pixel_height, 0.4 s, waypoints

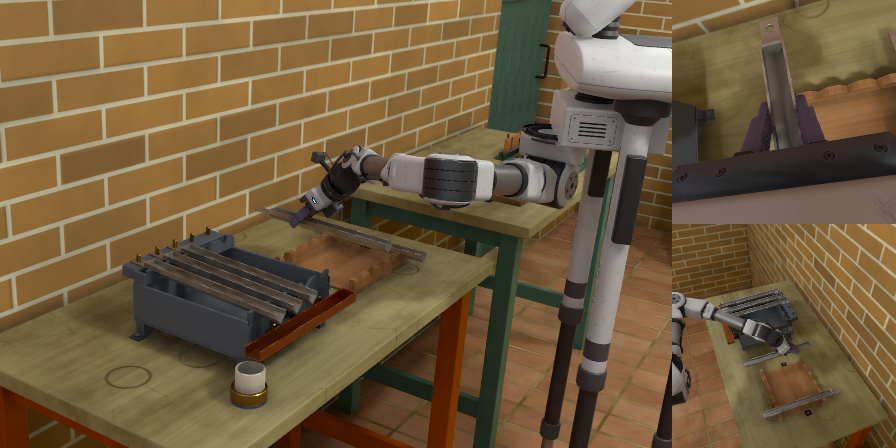R -48 657 1879, -58 73 37, 53 0 85, 28. Base. Camera 792, 2 33 94, 100 -6 0

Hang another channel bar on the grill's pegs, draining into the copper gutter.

R261221176500500501490
